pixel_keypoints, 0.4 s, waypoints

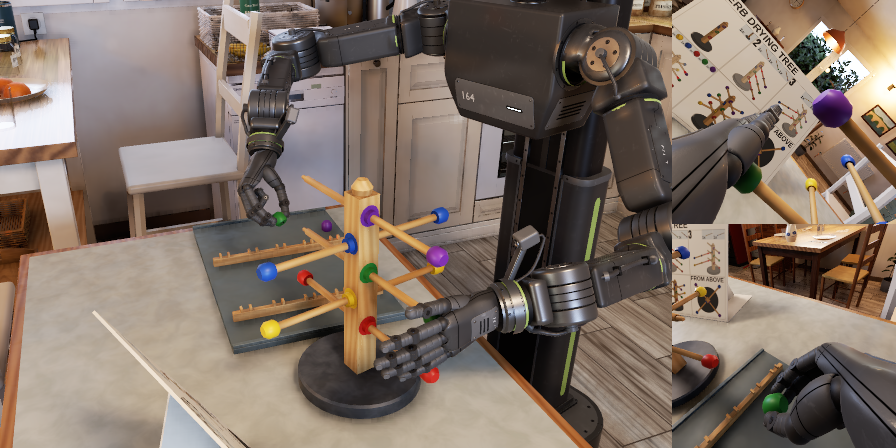R -99 -14 1105, 51 86 -3, -77 45 -46, 15, tips 13 25 104, 20 53 105, 5 52 105, -8 35 47, -18 35 43. L 71 96 776, -90 -15 42, 43 -51 75, 25, tips 47 -87 62, 23 -121 81, 3 -129 86, -15 -122 82, -33 -103 71. Base. Camera 611, 0 -90 -44

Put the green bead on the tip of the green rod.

R403418468453482420442492428t502519493i499491497m500491496r500499500l500500500 L659651500566601502551639498t500500500i500500500m500500500r501501500l500500500 B500500500
